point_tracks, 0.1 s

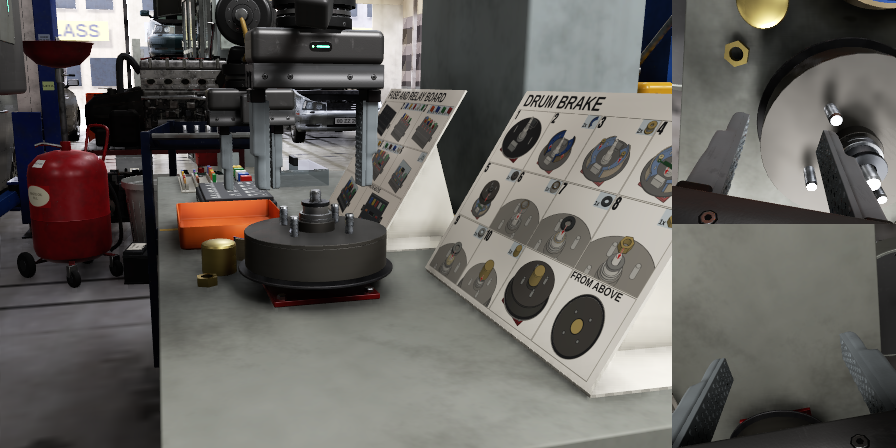R -19 -45 578, 0 98 21, -96 5 -26, 80. L -113 -59 884, 0 98 21, 97 -6 26, 51. Camera 274, 0 -98 -21
0: (312.9, 30.3, 0.553)
1: (367.4, 170.6, 0.591)
2: (256.5, 174.1, 0.565)
10: (248.6, 87.9, 0.859)
11: (277.3, 178.0, 0.893)
12: (224.5, 180.1, 0.875)

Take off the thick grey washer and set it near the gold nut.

0: (313.5, 30.8, 0.553)
1: (367.8, 171.1, 0.591)
2: (257.0, 174.5, 0.565)
10: (292.8, 79.6, 0.852)
11: (319.9, 170.8, 0.886)
12: (267.6, 172.6, 0.868)
